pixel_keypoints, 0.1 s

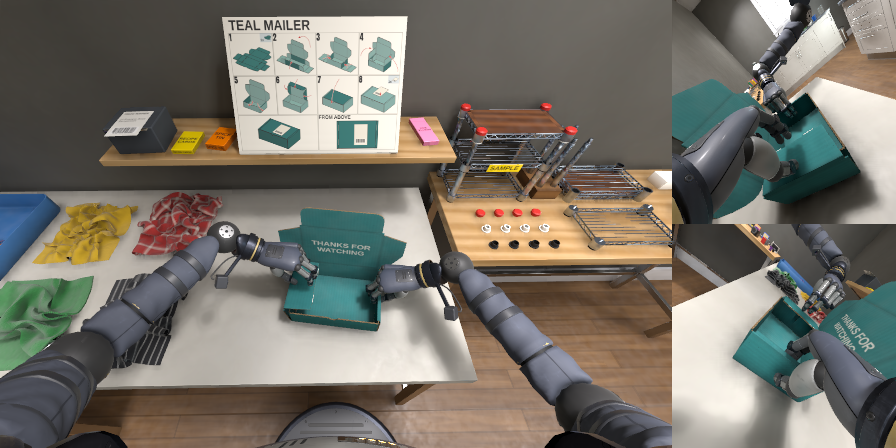R 117 202 734, -29 59 76, -95 -22 -20, 6, tips 15 37 124, 23 58 124, 6 58 123, -10 44 56, -22 42 50. L -86 146 699, 38 62 68, -92 16 37, 32, tips 15 -20 125, 24 -67 125, 6 -67 125, -10 -40 66, -21 -39 60. Base. Head 0 50. Camera 735, 0 -64 -77

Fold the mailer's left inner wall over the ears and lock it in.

R562583510545612506539611509t499509497i499494498m500497498r500499499l500500500 L443546506459583503474582508t500495500i500502500m500502500r500500500l500500500 B500500500 E499499
